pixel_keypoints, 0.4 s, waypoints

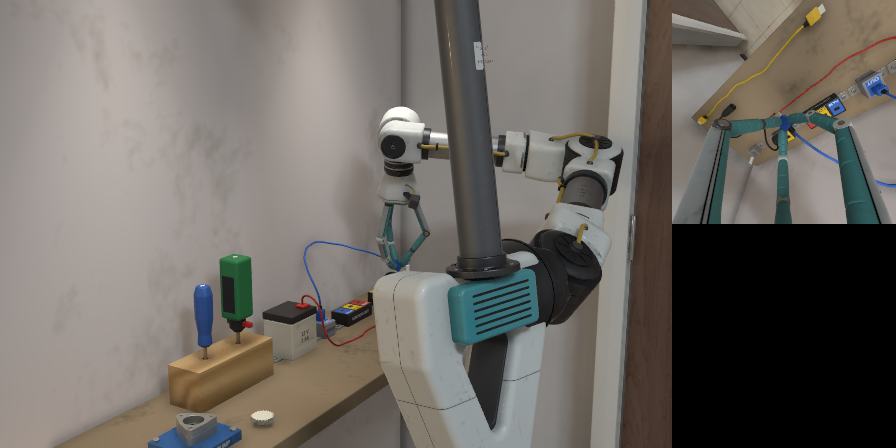R 128 79 1757, 1 91 42, -98 -7 19, 13, tips 0 -11 197, 14 5 198, -12 5 197. Base. Camera 590, -2 -98 -22

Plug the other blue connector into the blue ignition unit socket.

R555483486542557494533551492t500508497i482495494m516493494 B500500500
